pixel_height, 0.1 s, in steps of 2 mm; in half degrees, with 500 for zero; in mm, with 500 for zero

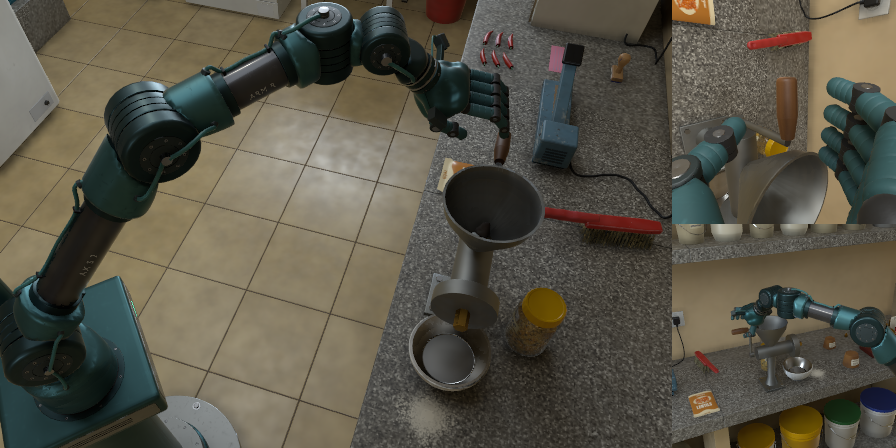R 247 652 704, 72 69 5, 68 -70 -22, 64, tips 0 -42 144, 35 40 147, 12 40 147, -12 41 147, -35 40 147. Camera 1867, 0 80 60, 100 0 0

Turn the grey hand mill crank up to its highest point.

R462112618500500500502t500499500i500500500m500500500r500500500l500500500
